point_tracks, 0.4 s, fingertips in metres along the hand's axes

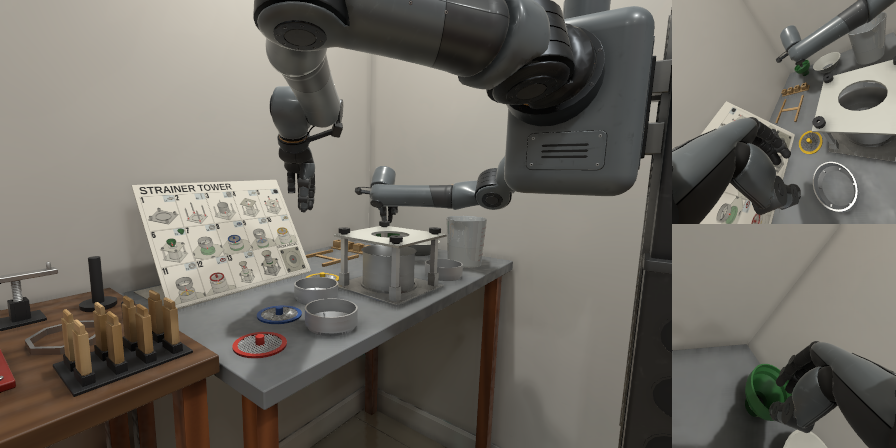R 186 -11 1435, 10 92 39, 27 -40 88, 23, tips 17 27 123, 25 66 125, 6 67 124, -13 40 67. L -69 -44 866, 0 99 13, 0 13 -99, 38, tips 17 -19 123, 26 -74 125, 6 -74 124, -13 -40 67. Base. Camera 312, 0 -99 -15
0: (383.6, 189.4, 1.388)
1: (384.2, 222.4, 1.416)
2: (386.0, 217.9, 1.453)
3 thumb: (0.017, 0.027, 0.123)
4 index: (0.025, 0.066, 0.125)
5 middle: (0.006, 0.067, 0.124)
6 ring: (-0.013, 0.040, 0.067)
10: (303.6, 148.6, 0.851)
11: (303.0, 204.1, 0.837)
12: (305.0, 202.1, 0.895)
13 thumb: (0.017, -0.019, 0.123)
14 index: (0.026, -0.074, 0.125)
15 middle: (0.006, -0.074, 0.124)
16 ring: (-0.013, -0.040, 0.067)
base: (0.000, 0.000, 0.000)

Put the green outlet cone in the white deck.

0: (384.3, 199.1, 1.394)
1: (384.9, 231.9, 1.422)
2: (386.6, 227.1, 1.460)
3 thumb: (0.017, 0.027, 0.124)
4 index: (0.025, 0.066, 0.124)
10: (303.6, 148.2, 0.851)
11: (303.0, 203.7, 0.837)
12: (305.0, 201.8, 0.895)
14 index: (0.026, -0.073, 0.125)
16 ring: (-0.013, -0.040, 0.066)
